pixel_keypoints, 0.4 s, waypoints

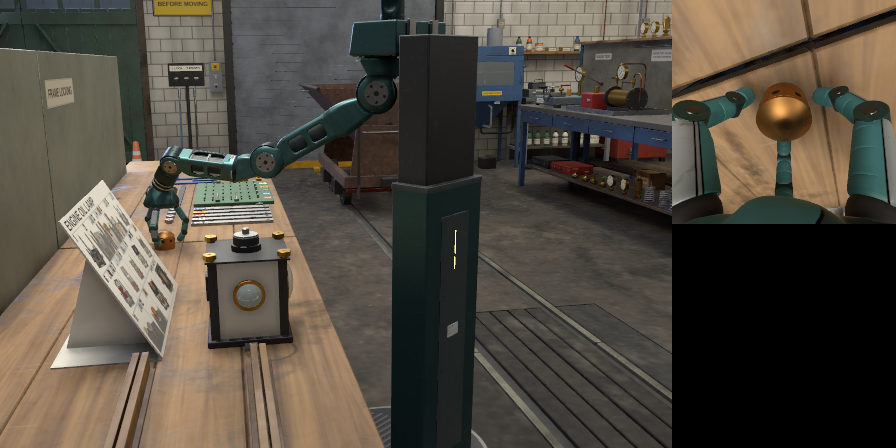R -498 40 1949, 1 97 24, 78 14 -61, 72, tips 0 -44 152, 38 22 153, -38 22 152. Base. Camera 517, -1 -97 -23

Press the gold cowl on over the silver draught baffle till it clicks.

R326459500320516499338522501t500505500i496497500m504498500 B500500500
